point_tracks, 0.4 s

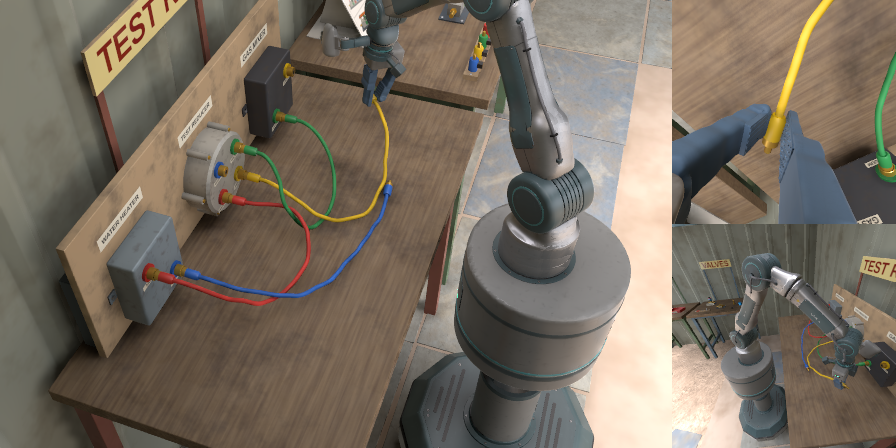R 82 -308 1861, -12 67 73, -91 22 -35, 16. Base. Camera 1259, 0 -69 -73
0: (376.2, 56.9, 1.773)
1: (375.0, 96.5, 1.867)
2: (361.8, 98.9, 1.855)
base: (0.000, 0.000, 0.000)

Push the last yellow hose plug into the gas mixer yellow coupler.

0: (351.5, 45.2, 1.760)
1: (347.7, 86.9, 1.849)
2: (342.6, 90.0, 1.837)
